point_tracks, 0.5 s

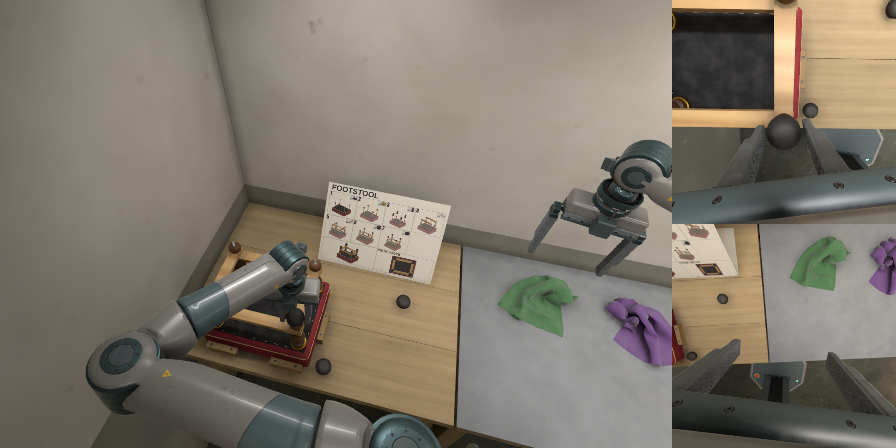R 500 72 819, -2 65 76, 91 34 -26, 128. L -107 245 996, -2 64 77, 100 7 -3, 56. Base. Camera 1176, 3 -64 -76
0: (595.8, 220.4, 0.728)
1: (529.9, 244.4, 0.838)
2: (602.4, 269.0, 0.800)
10: (291.5, 293.3, 0.904)
11: (308.8, 317.3, 0.995)
12: (280.3, 314.9, 0.998)
base: (0.000, 0.000, 0.000)

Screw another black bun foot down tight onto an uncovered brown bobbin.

0: (595.9, 220.4, 0.728)
1: (530.0, 244.3, 0.838)
2: (602.4, 269.0, 0.800)
10: (291.4, 293.5, 0.904)
11: (301.5, 304.7, 1.018)
12: (287.0, 328.4, 0.974)
